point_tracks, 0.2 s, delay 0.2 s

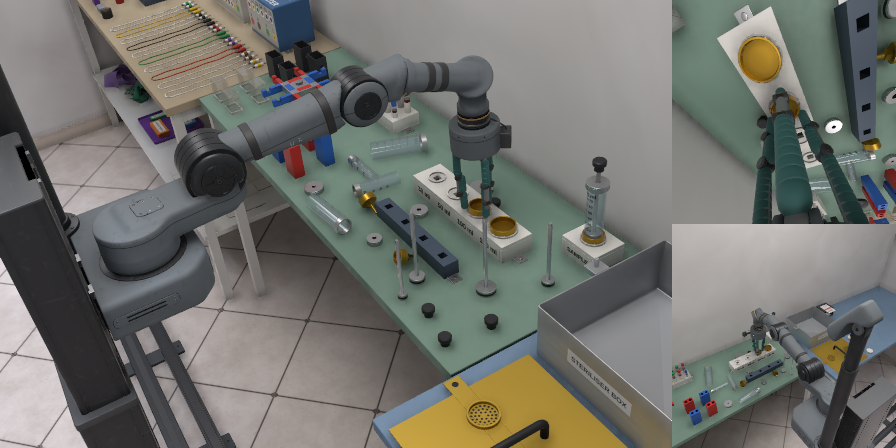R 303 -46 1651, 16 78 61, -68 54 -51, 46. Base. Camera 1069, -13 -79 -60
0: (475.2, 154.0, 1.579)
1: (487.4, 193.1, 1.668)
2: (469.0, 209.5, 1.634)
base: (0.000, 0.000, 0.000)

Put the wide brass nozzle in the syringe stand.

0: (474.6, 155.3, 1.581)
1: (487.9, 196.2, 1.665)
2: (467.3, 209.0, 1.641)
